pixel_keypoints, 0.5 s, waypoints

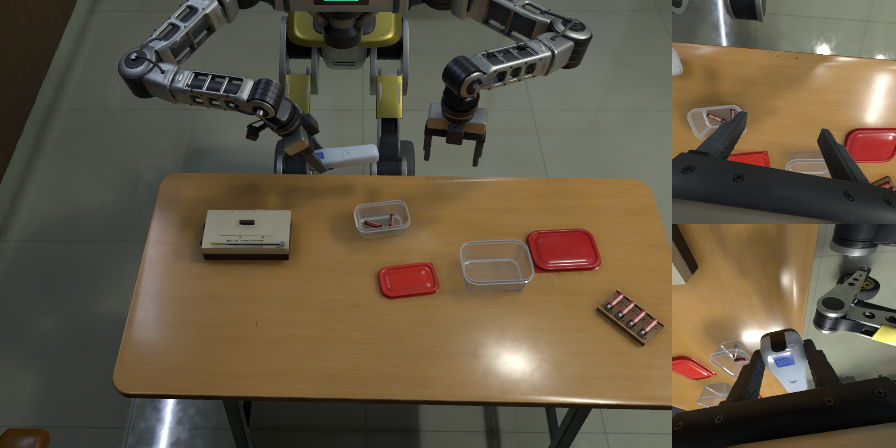R -37 -142 1580, 48 50 72, -16 -76 63, 48. L 238 -139 1506, 2 63 78, 98 13 -13, 88. Base. Camera 1755, -1 -64 -77

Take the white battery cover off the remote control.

R453351500484415502481386498 L621332500641402500589393500 B502500465
